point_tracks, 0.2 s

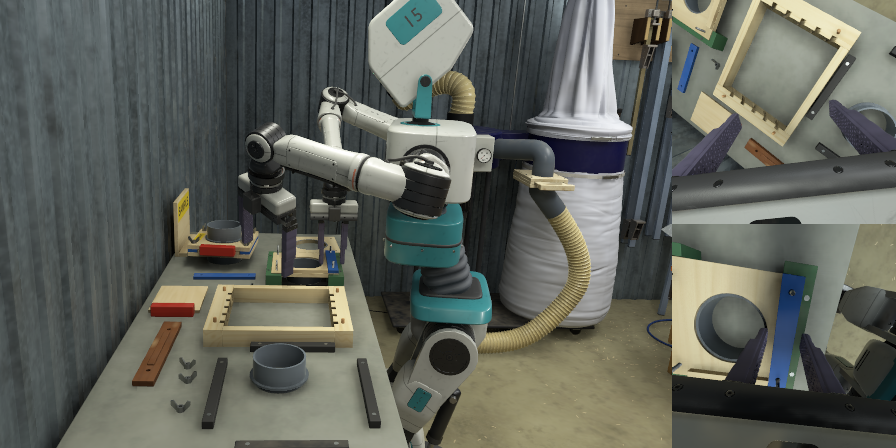R -12 98 1685, -4 96 28, 100 2 7, 47. L -144 60 1250, -6 81 58, 66 47 -58, 128. Base. Camera 608, 4 -96 -27
0: (332.4, 216.7, 1.652)
1: (318.8, 257.7, 1.683)
2: (342.7, 258.0, 1.688)
10: (265.5, 204.2, 1.180)
11: (287.7, 270.3, 1.207)
12: (245.3, 234.8, 1.293)
base: (0.000, 0.000, 0.000)

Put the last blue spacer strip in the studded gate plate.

0: (332.4, 216.7, 1.652)
1: (318.8, 257.7, 1.683)
2: (342.6, 258.0, 1.688)
10: (260.2, 210.3, 1.204)
11: (282.7, 273.1, 1.243)
12: (243.2, 234.4, 1.325)
